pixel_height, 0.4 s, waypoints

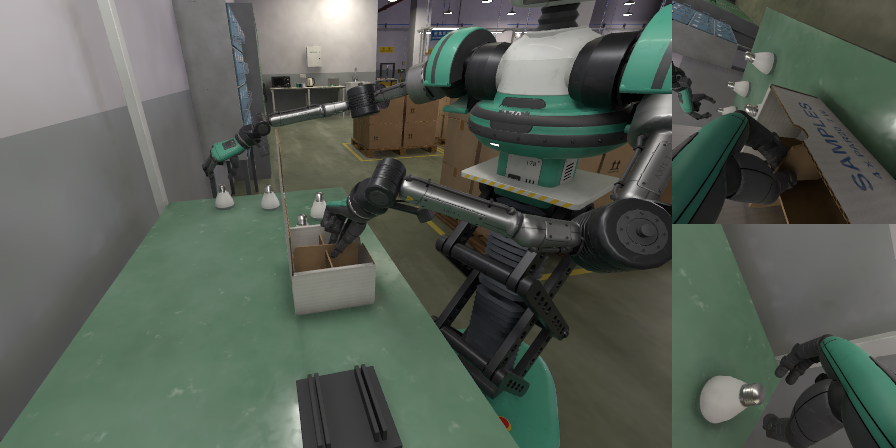R -386 313 1022, -37 88 31, -83 -16 -54, 42, tips 15 18 124, 24 75 126, 6 75 125, -10 40 66, -21 39 59. L -8 344 581, -44 90 -3, 10 1 -99, 0, tips 14 -41 124, 22 -53 125, 6 -53 124, -10 -42 56, -22 -42 51. Base. Camera 422, -1 44 90, 100 2 0

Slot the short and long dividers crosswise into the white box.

R220175108500500500499t500500500r500500499l499500500 L335255062499489501501t505471486i498513494m499515491r500500500l501501501 B500500500
